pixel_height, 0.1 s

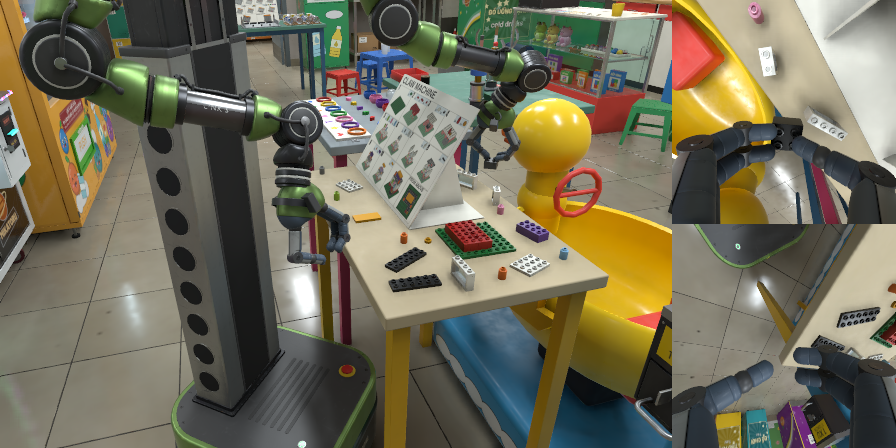R -25 458 751, 42 90 -4, 65 -27 71, 19, tips 0 -19 130, 12 17 131, -12 17 131. L 388 454 1205, 4 100 2, -91 3 42, 14, tips 0 16 130, 12 -15 131, -12 -15 131. Base. Camera 542, -2 46 89, 100 3 0

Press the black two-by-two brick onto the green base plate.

R329256084500500500499t500500500i500500500m500500500 L498169090498531504486t500489493i500508496m500508496 B500500500
